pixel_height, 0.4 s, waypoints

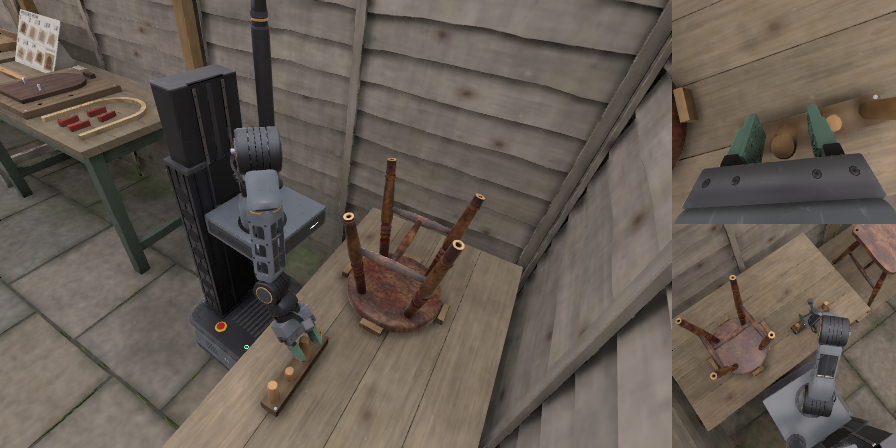R -23 840 482, 50 77 -40, -63 0 -78, 53. Base. Camera 944, 4 65 76, 100 -6 0

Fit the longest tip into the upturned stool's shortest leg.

R307346104500500500450 B500500500
